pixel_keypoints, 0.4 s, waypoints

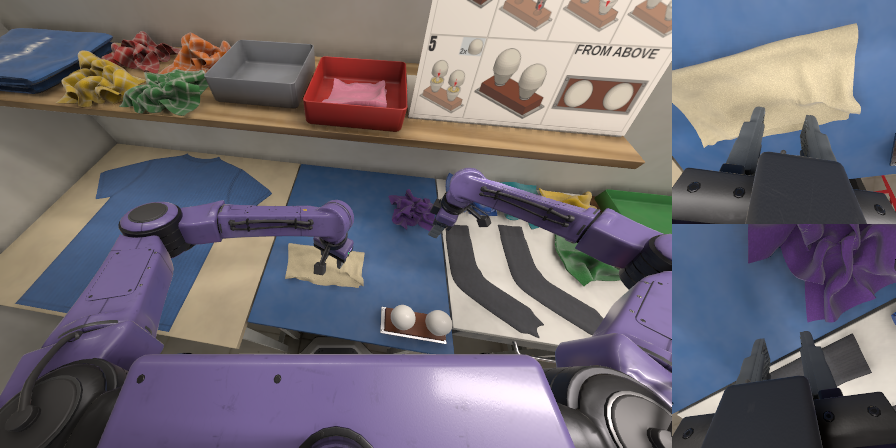R 328 16 734, 0 54 84, 51 -72 47, 34. L -7 105 666, -1 54 84, 86 44 -27, 39. Base. Head 0 57. Camera 695, 0 -54 -84

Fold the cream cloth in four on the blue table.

R614473499596515500601497499 L524530536530559540511555522 B500500500 E501500
